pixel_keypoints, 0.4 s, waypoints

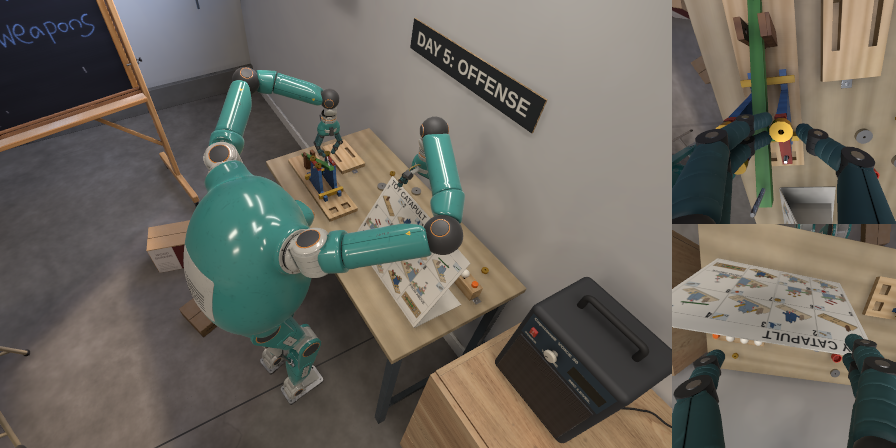R 259 -92 1235, 0 66 75, -64 -58 51, 126, tips 0 -75 146, 12 74 147, -12 74 147. L -33 -295 1630, -4 68 73, 95 -21 24, 25, tips 0 22 146, 12 -21 147, -12 -21 146. Base. Camera 1204, -1 -66 -75

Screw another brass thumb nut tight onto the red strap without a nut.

R589409500m500500500 L491352502492384509489396492t500500500i500500500m500500500 B500500500
